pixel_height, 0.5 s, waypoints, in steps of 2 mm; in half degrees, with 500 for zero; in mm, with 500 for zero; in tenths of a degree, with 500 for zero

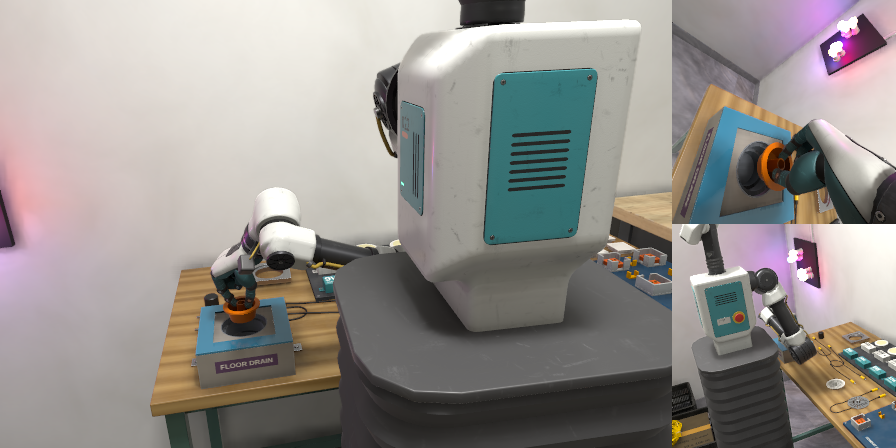R -198 447 832, 7 97 25, -96 0 27, 5, tips 15 33 125, 15 61 126, 6 44 68, -10 41 60, -21 40 54. Base. Camera 1384, -1 34 94, 100 4 0

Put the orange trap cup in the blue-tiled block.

R241304466500499500495t500507498i501493498m500500501r500500500l500500500
